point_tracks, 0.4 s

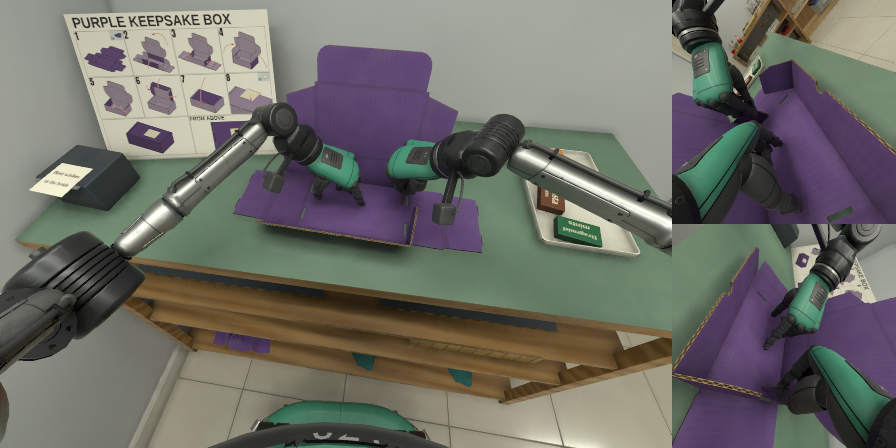R 139 -68 579, 18 31 93, -86 -40 31, 0, tips 13 42 124, 16 53 126, 6 45 62, -10 42 56, -22 42 50. L 9 -51 616, 4 45 89, -99 -12 10, 55, tips 9 1 125, 13 -94 127, 6 -45 63, -10 -43 56, -22 -41 51. Base. Head 3 47. Camera 471, 0 -61 -79
0: (407.1, 157.7, 0.467)
1: (408.9, 190.9, 0.576)
2: (399.6, 187.2, 0.582)
3: (0.013, 0.042, 0.124)
4: (0.016, 0.053, 0.126)
5: (0.006, 0.045, 0.062)
6: (-0.010, 0.042, 0.056)
7: (-0.022, 0.042, 0.050)
10: (337.9, 163.2, 0.509)
11: (322.1, 196.9, 0.620)
12: (357.0, 201.0, 0.612)
13: (0.009, 0.001, 0.125)
14: (0.013, -0.094, 0.127)
15: (0.006, -0.045, 0.063)
16: (-0.010, -0.043, 0.056)
17: (-0.022, -0.041, 0.051)
base: (0.000, 0.000, 0.000)
head: (0.050, 0.822)

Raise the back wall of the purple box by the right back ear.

0: (400.0, 150.1, 0.484)
1: (400.1, 192.3, 0.586)
2: (392.2, 187.2, 0.594)
3: (0.019, 0.071, 0.110)
4: (0.023, 0.021, 0.109)
7: (-0.021, 0.041, 0.051)
10: (337.6, 172.0, 0.529)
11: (323.7, 204.2, 0.637)
12: (351.0, 207.8, 0.633)
13: (0.015, -0.011, 0.126)
14: (0.016, -0.083, 0.128)
16: (-0.010, -0.044, 0.056)
17: (-0.021, -0.041, 0.051)
head: (0.052, 0.822)
